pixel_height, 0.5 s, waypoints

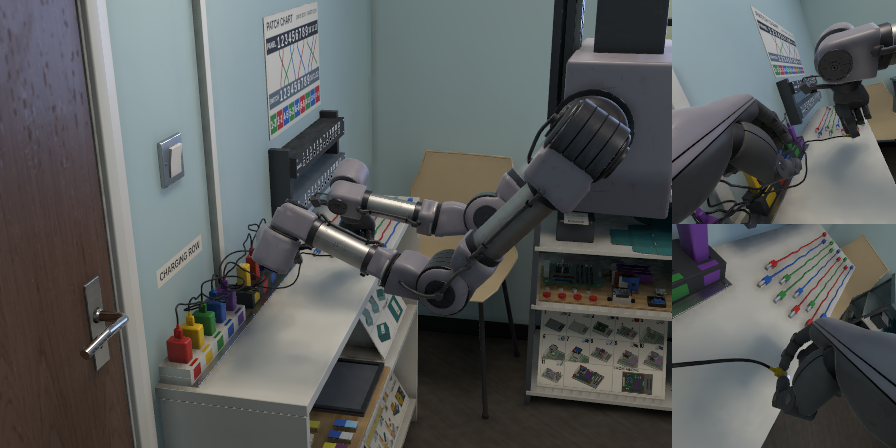R 17 730 1778, 0 97 -25, 14 25 96, 1, tips 16 34 108, 22 55 110, 5 45 64, -12 42 58, -28 40 52. L -105 636 1601, 18 76 62, 28 57 -78, 23, tips 20 -28 124, 22 -66 125, 5 -66 125, -11 -32 67, -26 -32 61. Base. Camera 785, -1 34 94, 100 3 0

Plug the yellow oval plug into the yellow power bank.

R321269069458451509499t501504499i500497499m500500500r500500500l500499501 L293251150500500500501t500499500i500500500m500500500r500500500l500499500 B500500500
